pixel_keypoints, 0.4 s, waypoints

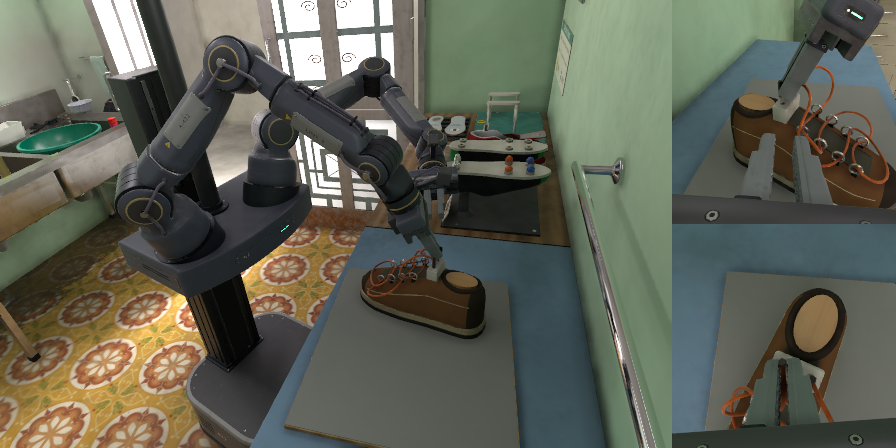R 196 53 819, 54 74 40, -11 54 -83, 6. L 219 -25 915, -10 77 -63, -97 7 24, 14. Base. Camera 672, -11 -84 -53

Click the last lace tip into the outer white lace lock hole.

R570477507596542505596550512 L595425500 B500500500
